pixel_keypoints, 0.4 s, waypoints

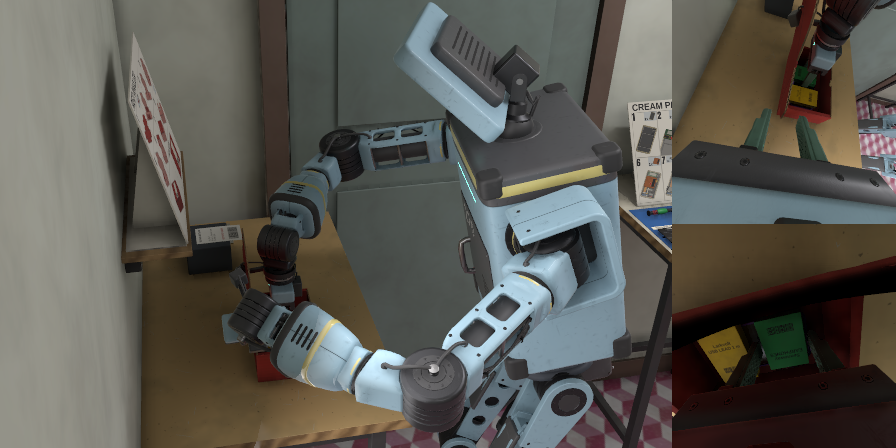R -119 220 1739, 1 86 50, -17 -49 85, 64. L -151 202 1466, -10 25 96, 98 -12 14, 36. Base. Camera 1089, 0 -87 -50

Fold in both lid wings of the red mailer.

R444566495448652493444617496 L419647500 B500500500
